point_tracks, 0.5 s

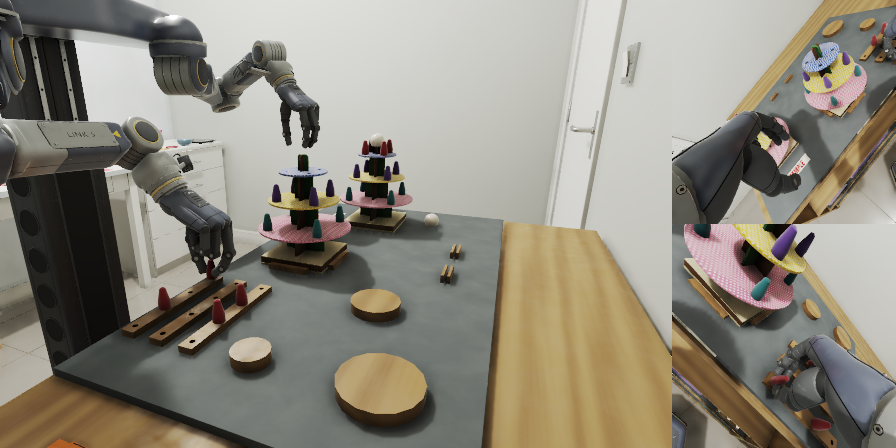R -216 74 708, -1 98 22, 98 5 -18, 11, tips 15 33 124, 24 59 126, 6 59 126, -10 40 64, -22 39 58. L -94 -204 1008, 0 95 30, -74 -20 64, 52, tips 15 -13 125, 23 -80 126, 6 -81 126, -10 -40 66, -21 -39 60. Base. Camera 326, 0 -95 -30
0: (206.1, 197.0, 0.681)
1: (201.6, 265.0, 0.710)
2: (218.4, 266.3, 0.705)
3: (0.015, 0.033, 0.124)
4: (0.024, 0.059, 0.126)
5: (0.006, 0.059, 0.126)
6: (-0.010, 0.040, 0.064)
7: (-0.022, 0.039, 0.058)
10: (295.3, 88.9, 0.972)
11: (287.2, 139.1, 1.031)
12: (307.0, 141.2, 0.985)
13: (0.015, -0.013, 0.125)
14: (0.023, -0.080, 0.126)
15: (0.006, -0.081, 0.126)
16: (-0.010, -0.040, 0.066)
17: (-0.021, -0.039, 0.060)
base: (0.000, 0.000, 0.000)

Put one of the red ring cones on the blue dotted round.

0: (208.9, 141.1, 0.666)
1: (206.1, 213.4, 0.692)
2: (222.1, 213.3, 0.692)
3: (0.015, 0.036, 0.124)
4: (0.024, 0.057, 0.125)
5: (0.006, 0.058, 0.125)
10: (295.4, 88.9, 0.972)
11: (287.2, 139.1, 1.031)
12: (307.0, 141.2, 0.985)
13: (0.015, -0.014, 0.125)
14: (0.023, -0.081, 0.126)
16: (-0.010, -0.040, 0.067)
